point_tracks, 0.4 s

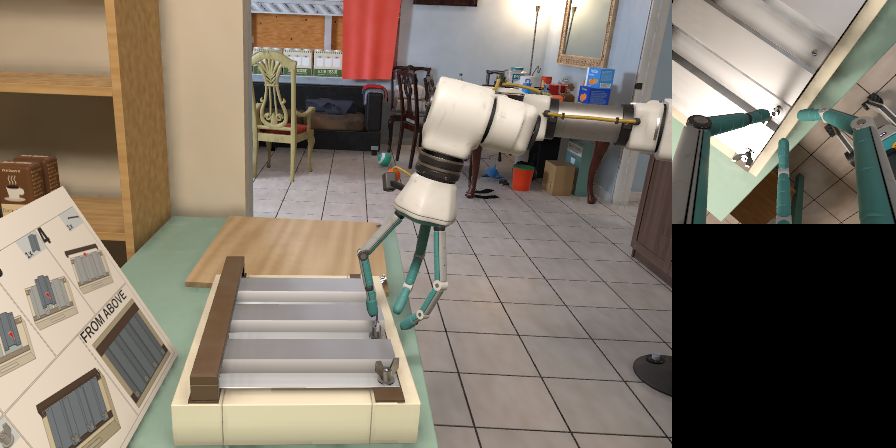R 81 126 803, -25 93 28, 96 20 18, 41, tips 0 -28 199, 23 13 199, -23 13 199. Base. Camera 483, 4 -95 -32
0: (416.6, 233.6, 0.770)
1: (371.9, 307.6, 0.797)
2: (412.2, 315.1, 0.808)
3: (0.000, -0.028, 0.199)
4: (0.023, 0.013, 0.199)
5: (-0.023, 0.013, 0.199)
base: (0.000, 0.000, 0.000)

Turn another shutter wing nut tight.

0: (451.7, 246.1, 0.784)
1: (388.5, 309.2, 0.799)
2: (432.5, 326.5, 0.820)
3: (0.000, -0.034, 0.199)
4: (0.030, 0.017, 0.199)
5: (-0.029, 0.017, 0.200)
